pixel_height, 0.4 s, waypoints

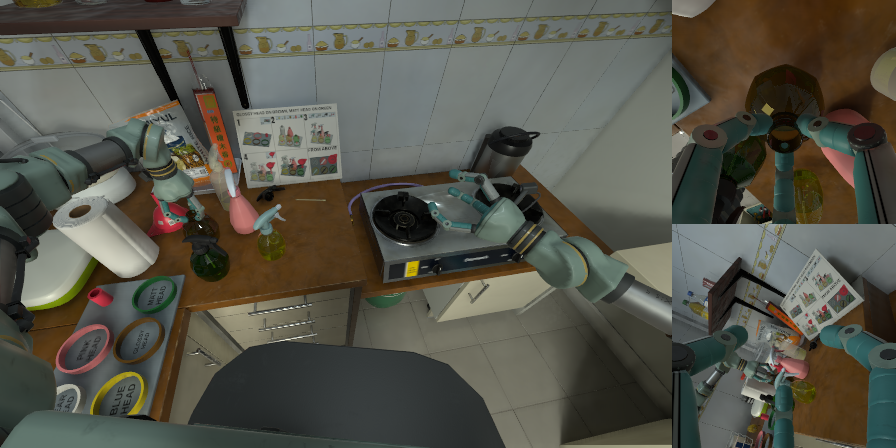R 245 373 418, -65 0 76, -2 100 -1, 72, tips 0 -44 147, 38 22 147, -38 22 147. L -417 537 503, 0 100 0, -16 0 99, 25, tips 0 22 146, 17 -10 147, -17 -9 146. Base. Head 5 49. Camera 672, 0 75 66, 100 0 0

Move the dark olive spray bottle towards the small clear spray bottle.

R447191299500500500501t500500500i500500500m500500500 L177192218500500500485t500486494i481512489m519509490 B500500500
